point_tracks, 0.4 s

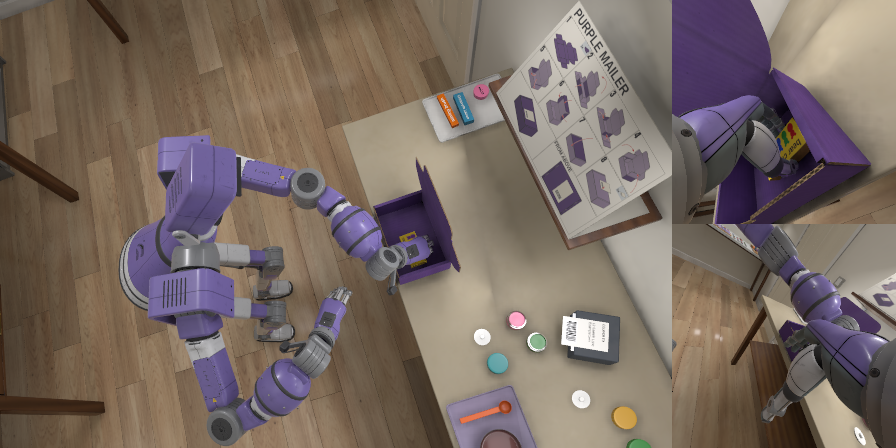R -4 239 1478, 21 13 97, 26 -96 7, 96, tips 15 -12 123, 21 106 124, 4 106 125, -13 107 122. L 232 82 1625, 4 -2 100, -95 32 4, 46, tips 16 -18 124, 21 -79 125, 4 -78 125, -13 -74 122. Base. Camera 1599, -15 -34 -93
0: (323.3, 312.1, 1.361)
1: (328.0, 331.7, 1.473)
2: (339.0, 290.0, 1.482)
3: (0.015, -0.012, 0.123)
4: (0.021, 0.106, 0.124)
5: (0.004, 0.106, 0.125)
6: (-0.013, 0.107, 0.122)
10: (417.5, 253.5, 1.505)
11: (402.4, 254.0, 1.626)
12: (423.2, 247.0, 1.623)
13: (0.016, -0.018, 0.124)
14: (0.021, -0.079, 0.125)
15: (0.004, -0.078, 0.125)
16: (-0.013, -0.074, 0.122)
base: (0.000, 0.000, 0.000)

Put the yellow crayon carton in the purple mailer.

0: (323.3, 312.2, 1.361)
1: (328.0, 331.7, 1.473)
2: (339.0, 290.1, 1.482)
3: (0.015, -0.013, 0.123)
4: (0.021, 0.105, 0.124)
6: (-0.012, 0.107, 0.122)
10: (417.4, 253.9, 1.509)
11: (402.2, 254.5, 1.630)
12: (423.7, 247.3, 1.627)
13: (0.016, -0.016, 0.124)
14: (0.021, -0.080, 0.125)
15: (0.004, -0.079, 0.125)
16: (-0.013, -0.075, 0.122)
